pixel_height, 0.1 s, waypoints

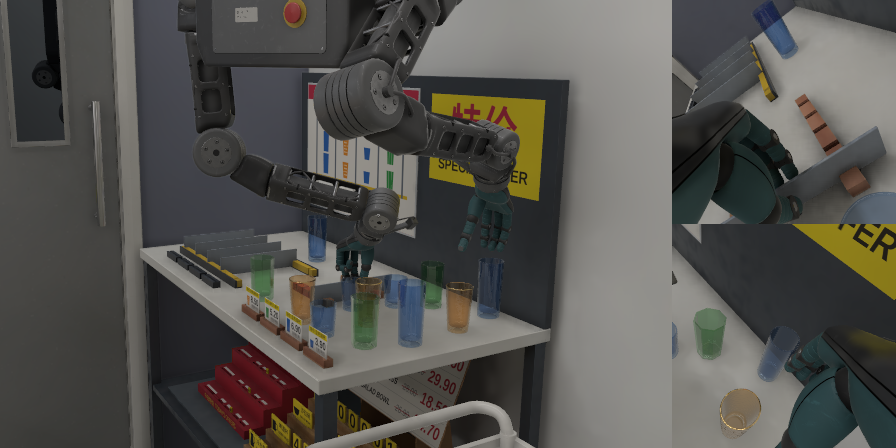R 272 330 1404, -24 97 0, 56 14 82, 96, tips 15 -12 123, 21 106 124, 4 106 125, -13 107 122. L 52 477 1636, -3 100 6, 51 7 -86, 15, tips 15 -32 124, 24 -62 125, 6 -62 125, -10 -40 66. Base. Camera 519, 0 20 98, 100 -1 0

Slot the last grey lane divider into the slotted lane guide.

R475243190 L355281043499500500485t500492500i500509500m500509500r500500500 B500500500
